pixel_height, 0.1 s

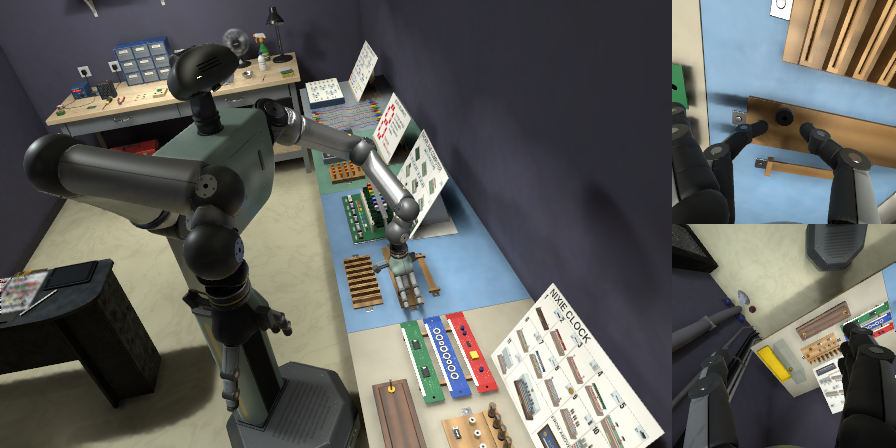R -211 604 471, 0 100 0, 34 0 94, 126, tips 0 -75 145, 23 74 147, 0 74 147, -23 74 147. L 76 1138 1146, 0 100 0, -27 0 96, 36, tips 0 28 145, 23 -103 129, 0 -26 146, -23 -103 129. Base. Camera 1188, -8 59 80, 99 13 0

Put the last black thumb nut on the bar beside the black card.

R254359584 L400286045500496499501t500500500m500501500r500500501 B500500500
